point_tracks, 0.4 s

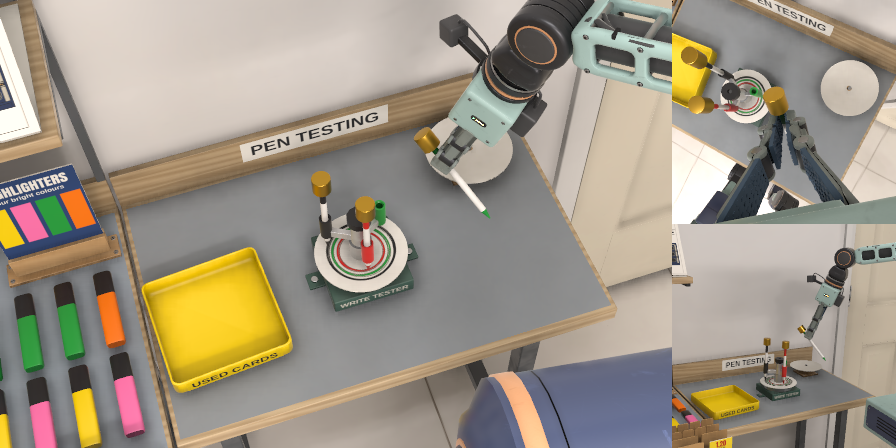R 136 -84 1202, -25 38 89, 52 -72 46, 7. Base. Camera 1159, -6 -56 -83
0: (486.5, 104.9, 1.095)
1: (442.8, 161.2, 1.196)
2: (453.4, 145.8, 1.208)
base: (0.000, 0.000, 0.000)

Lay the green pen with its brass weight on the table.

0: (465.0, 116.9, 1.129)
1: (445.0, 177.2, 1.231)
2: (455.5, 167.5, 1.238)
